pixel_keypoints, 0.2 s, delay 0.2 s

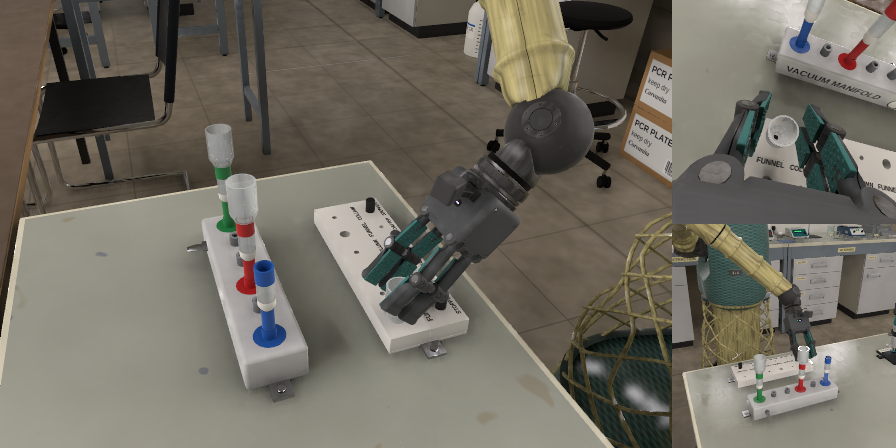R 67 72 648, -65 72 23, -33 -54 77, 41. Camera 497, 1 -82 -57

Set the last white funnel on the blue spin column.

R634475498567612507550574490
